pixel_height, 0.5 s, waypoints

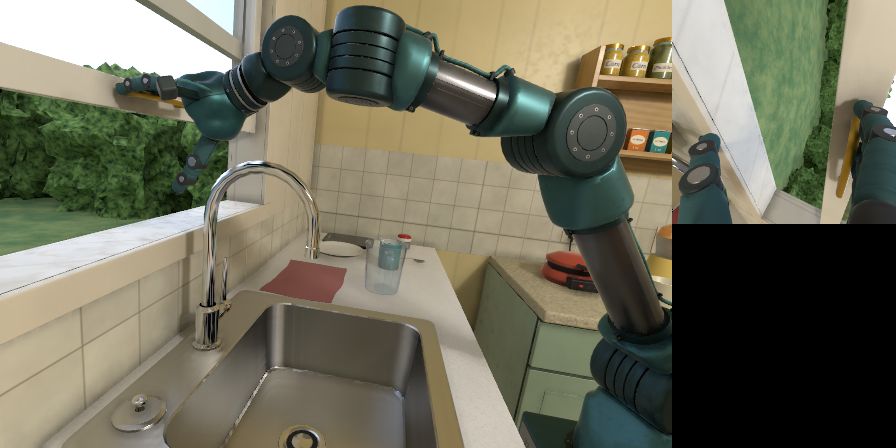R -260 4 542, -83 46 31, -43 -89 16, 126, tips 0 -76 144, 35 74 147, 12 82 143, -12 81 144, -35 82 143. Camera 557, 2 20 98, 99 -10 0

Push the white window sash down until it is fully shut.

R166210441493505482493t500501500i500500500m500483506r500486505l500483506
